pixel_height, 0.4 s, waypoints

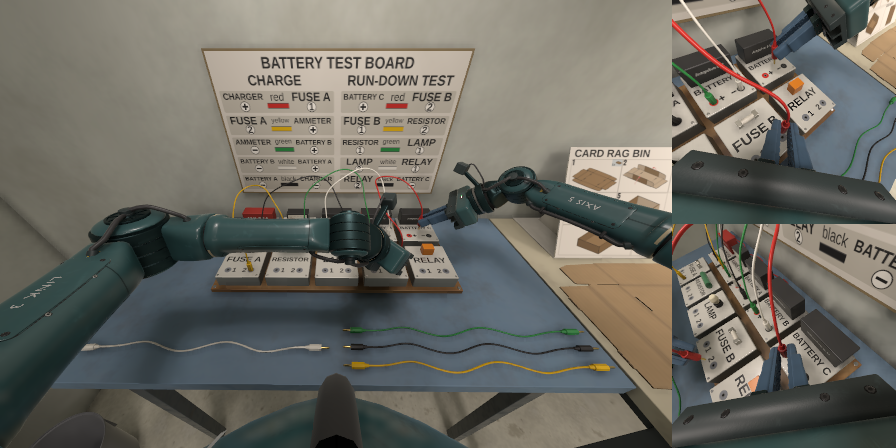R 237 362 478, -67 67 32, 43 0 90, 11. L 138 363 355, 57 67 48, 63 2 -77, 10. Base. Head 0 38. Camera 469, 0 62 79, 100 0 0

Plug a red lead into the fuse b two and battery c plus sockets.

R417222094501501503490 L395257092502499496490 B500500500 E500499
